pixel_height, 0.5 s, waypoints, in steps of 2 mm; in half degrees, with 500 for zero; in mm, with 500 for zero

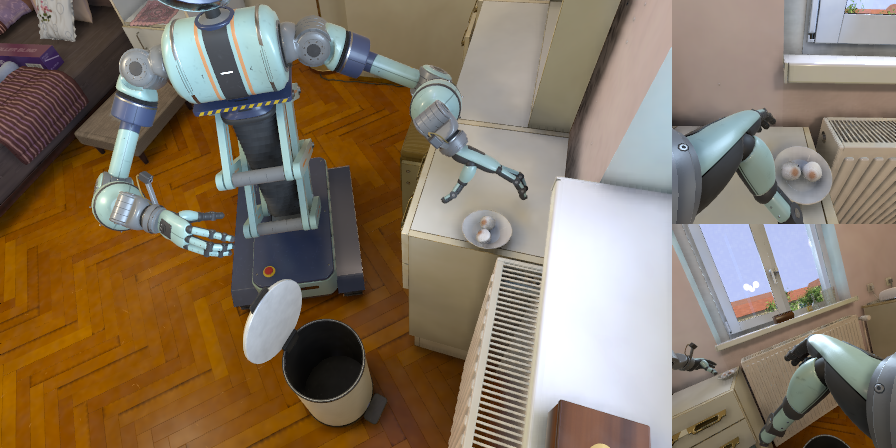R -355 748 561, 83 50 24, 43 -30 -85, 96, tips 15 -12 123, 21 106 124, 4 106 125, -13 107 122. L 222 803 609, 0 82 -57, -99 6 8, 96, tips 15 36 106, 21 -129 107, 4 -130 108, -13 -131 104. Camera 1600, -11 80 59, 99 14 0

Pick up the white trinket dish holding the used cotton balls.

R223227426500500500500 L484219387526520495500t500495504i500506505m500506504r500506505
